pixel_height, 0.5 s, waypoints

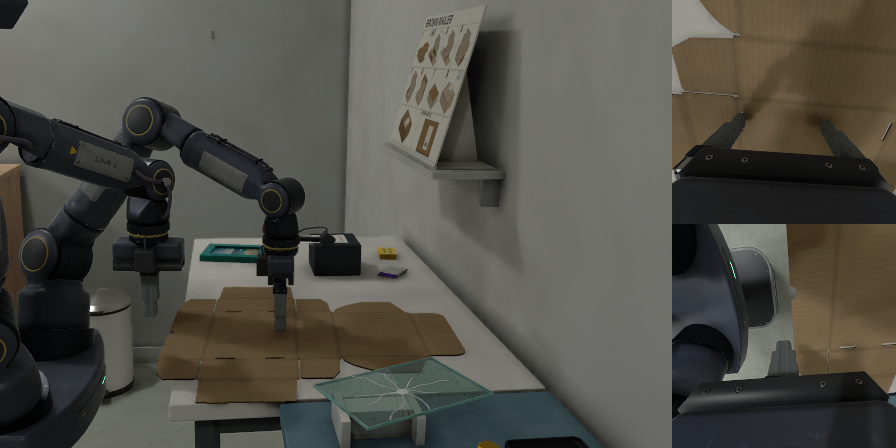R -304 423 1176, 0 100 0, 100 0 7, 0. L -93 474 1311, 0 100 0, 7 0 -100, 110. Base. Camera 496, 1 22 98, 100 -3 0

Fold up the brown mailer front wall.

R154333024501500500500 L278322002500499500500 B500500501
